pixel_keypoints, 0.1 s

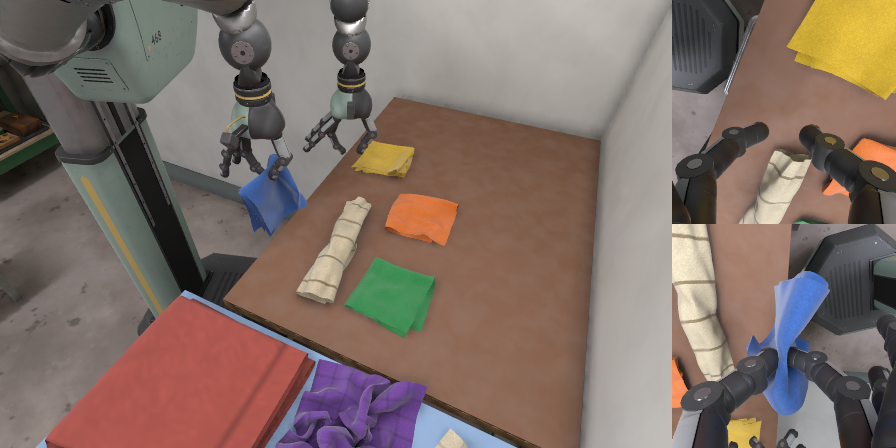R -131 -100 753, 1 72 70, -95 -21 24, 1, tips 0 -12 145, 23 77 145, 0 7 147, -23 78 145. L 36 -181 944, 2 74 67, 100 3 -6, 24, tips 0 22 145, 23 -103 129, 0 -20 147, -23 -103 129. Base. Camera 1429, -2 -71 -70

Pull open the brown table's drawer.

R421334500434422501426419499t500516492i500500500m500476487r500500500 L514313501522385501507385500t500500500i500500500m500500500r500500501 B477502436
